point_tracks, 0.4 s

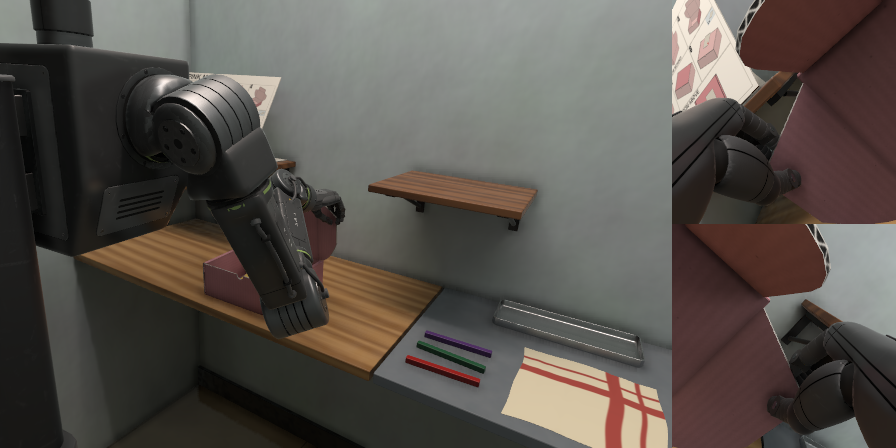R -13 -11 1049, 31 71 63, 61 -66 44, 0, tips 11 34 103, 17 47 106, 4 45 105, -10 38 102, -23 42 92. L -300 -73 1188, 6 65 75, -22 75 -63, 0, tips 12 -36 104, 18 -49 106, 3 -46 105, -10 -39 101, -23 -43 92. Base. Camera 528, 7 -95 -29
0: (313.0, 180.7, 0.974)
1: (327.3, 221.2, 1.045)
2: (332.3, 215.9, 1.054)
3: (0.011, 0.034, 0.103)
4: (0.017, 0.047, 0.106)
5: (0.004, 0.045, 0.105)
6: (-0.010, 0.038, 0.102)
7: (-0.023, 0.042, 0.092)
10: (215.4, 163.8, 1.097)
11: (225.6, 199.1, 1.181)
12: (228.3, 194.0, 1.194)
13: (0.012, -0.036, 0.104)
14: (0.018, -0.049, 0.106)
15: (0.003, -0.046, 0.105)
16: (-0.010, -0.039, 0.101)
17: (-0.023, -0.043, 0.092)
base: (0.000, 0.000, 0.000)

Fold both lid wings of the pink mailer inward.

0: (309.8, 180.4, 0.975)
1: (324.3, 220.8, 1.047)
2: (329.3, 215.4, 1.056)
3: (0.015, 0.042, 0.100)
4: (0.016, 0.036, 0.101)
5: (0.004, 0.041, 0.102)
6: (-0.011, 0.039, 0.101)
7: (-0.023, 0.042, 0.091)
10: (216.6, 164.3, 1.093)
11: (227.0, 199.8, 1.177)
12: (229.7, 194.7, 1.189)
13: (0.016, -0.044, 0.101)
14: (0.017, -0.041, 0.103)
15: (0.004, -0.041, 0.103)
16: (-0.010, -0.040, 0.102)
